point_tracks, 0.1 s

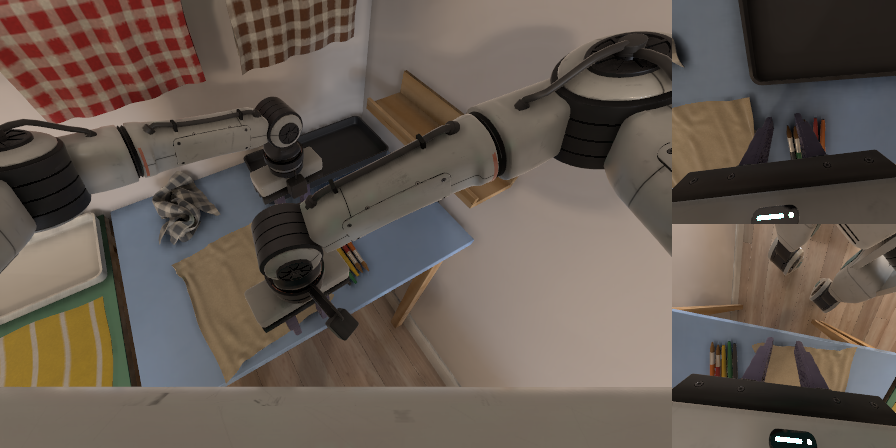R -47 161 509, 1 56 83, -84 45 -30, 40. L -90 -14 680, 1 56 83, 83 -47 31, 40. Base. Head 0 56. Camera 570, 0 -56 -83
0: (300.5, 291.6, 0.409)
1: (322.7, 307.8, 0.518)
2: (292.3, 326.9, 0.500)
10: (288.6, 181.3, 0.581)
11: (306.8, 210.8, 0.689)
12: (284.1, 222.9, 0.671)
base: (0.000, 0.000, 0.000)
head: (0.000, 0.976)

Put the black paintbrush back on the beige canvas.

0: (300.3, 291.5, 0.409)
1: (322.6, 307.7, 0.518)
2: (292.2, 326.8, 0.500)
10: (291.2, 185.2, 0.575)
11: (309.2, 214.3, 0.684)
12: (286.4, 226.6, 0.665)
